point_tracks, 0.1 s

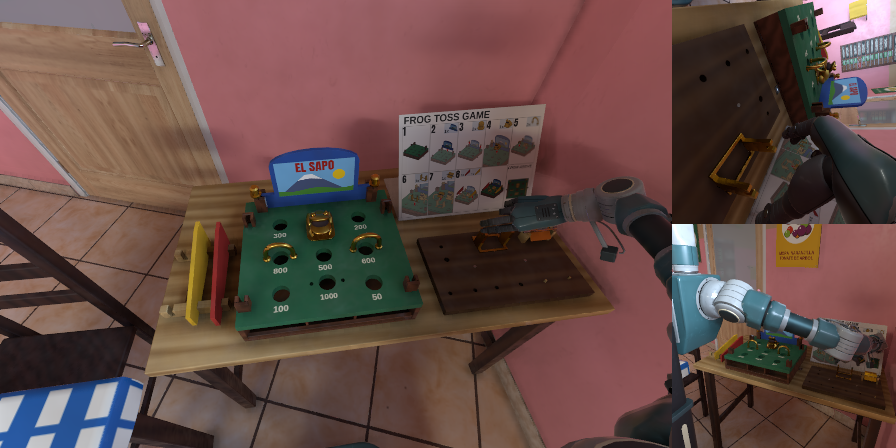R 428 0 754, -8 9 99, -99 12 -9, 96, tips 15 -9 124, 24 103 125, 7 102 125, -10 40 66, -21 39 60. Base. Head -8 50. Camera 672, 0 -64 -77
0: (541.1, 218.0, 0.635)
1: (526.0, 220.3, 0.759)
2: (483.0, 225.9, 0.748)
3: (0.015, -0.009, 0.124)
4: (0.024, 0.103, 0.125)
5: (0.007, 0.102, 0.125)
6: (-0.010, 0.040, 0.066)
7: (-0.021, 0.039, 0.060)
base: (0.000, 0.000, 0.000)
head: (-0.139, 0.872)

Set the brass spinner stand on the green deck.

0: (537.8, 220.6, 0.642)
1: (523.5, 222.6, 0.766)
2: (480.9, 227.9, 0.756)
5: (0.007, 0.103, 0.125)
